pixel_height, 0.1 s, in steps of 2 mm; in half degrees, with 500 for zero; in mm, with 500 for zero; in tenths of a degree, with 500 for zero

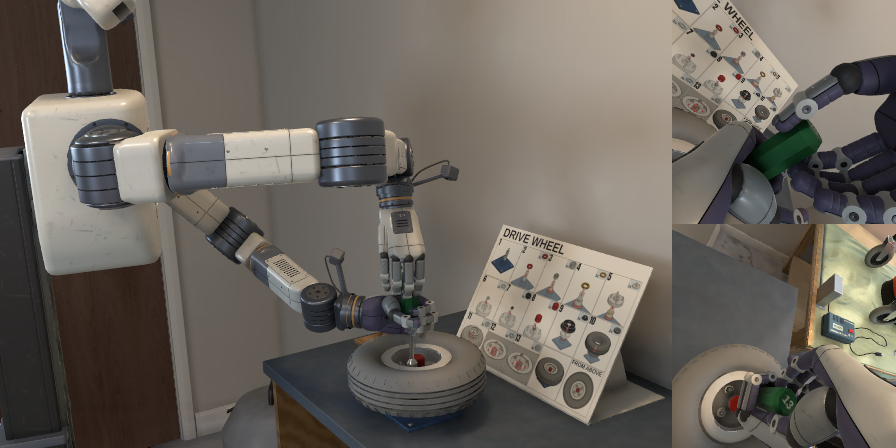R 103 455 1404, -3 94 33, 11 33 -94, 26, tips 15 29 124, 21 70 125, 4 69 125, -13 64 122, -28 66 109. L 137 507 1359, 56 2 -83, -82 -6 -56, 10, tips 15 -7 125, 19 -31 83, 6 -33 82, -9 -31 79, -18 -32 71. Base. Camera 1562, -1 24 97, 100 6 0

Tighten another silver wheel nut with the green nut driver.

R408282553501500500485t507523492i499484496m500490496r500500500l500500500 L439315527500461500501t500500500i500500500m500500500r500500499l501500501 B500500500
